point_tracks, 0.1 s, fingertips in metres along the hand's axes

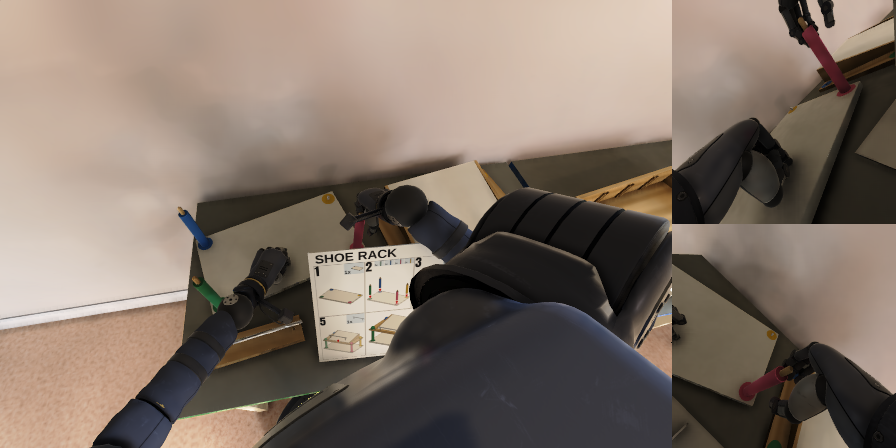R 75 -2 735, 0 55 83, -33 -79 52, 34, tips 15 22 125, 21 72 125, 4 71 125, -13 72 121, -27 74 109. L -134 108 816, 16 10 98, -29 96 -5, 0, tips 21 -44 80, 17 -47 124, 6 -43 74, -10 -40 66, -22 -38 60. Base. Head -40 56. Camera 767, 0 -56 -83
0: (370.1, 191.0, 0.635)
1: (369.8, 230.9, 0.721)
2: (361.4, 213.6, 0.750)
3 thumb: (0.015, 0.022, 0.125)
4 index: (0.021, 0.072, 0.125)
5 middle: (0.004, 0.071, 0.125)
6 ring: (-0.013, 0.072, 0.121)
7 little: (-0.027, 0.074, 0.109)
10: (269.4, 263.7, 0.698)
11: (285.0, 265.8, 0.815)
12: (287.1, 258.8, 0.816)
13 thumb: (0.021, -0.044, 0.080)
14 index: (0.017, -0.047, 0.124)
15 middle: (0.006, -0.043, 0.074)
16 ring: (-0.010, -0.040, 0.066)
17 little: (-0.022, -0.038, 0.060)
base: (0.000, 0.000, 0.000)
head: (-0.700, 0.985)

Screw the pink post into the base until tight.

0: (360.7, 188.3, 0.641)
1: (361.9, 227.9, 0.727)
2: (352.8, 211.5, 0.754)
4 index: (0.021, 0.071, 0.125)
6 ring: (-0.013, 0.071, 0.122)
7 little: (-0.028, 0.073, 0.110)
10: (269.1, 266.1, 0.710)
11: (284.0, 268.6, 0.827)
12: (286.2, 261.7, 0.829)
13 thumb: (0.022, -0.045, 0.081)
14 index: (0.016, -0.049, 0.124)
